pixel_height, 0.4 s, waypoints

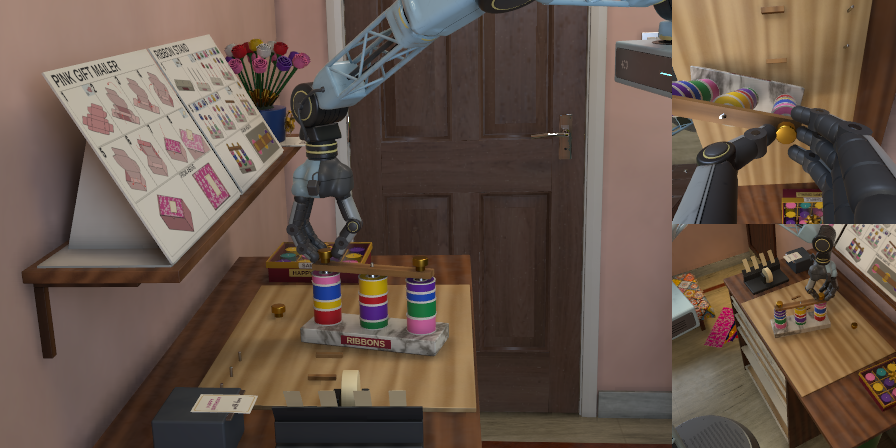R -41 489 1718, 0 100 0, -97 0 23, 24, tips 0 -22 175, 30 17 177, 0 26 179, -30 17 177. Camera 680, -1 25 97, 100 4 0

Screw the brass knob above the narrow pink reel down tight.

R325246191500539500485t500506498i500500500m500490498r500500500
